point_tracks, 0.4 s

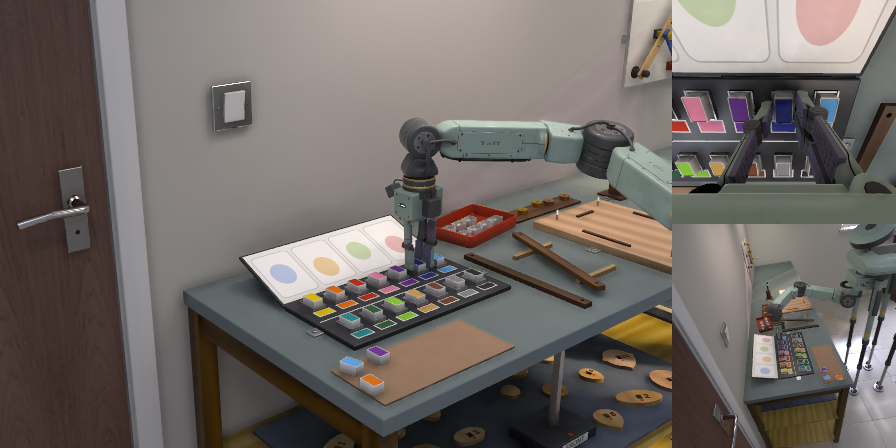R 161 69 1735, 1 94 34, 78 -22 58, 27. Base. Camera 685, -1 -94 -34
0: (417.5, 200.2, 1.694)
1: (407.4, 260.4, 1.721)
2: (424.6, 254.7, 1.748)
base: (0.000, 0.000, 0.000)

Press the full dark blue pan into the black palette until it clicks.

0: (417.2, 195.3, 1.691)
1: (407.2, 255.7, 1.718)
2: (424.4, 250.0, 1.746)
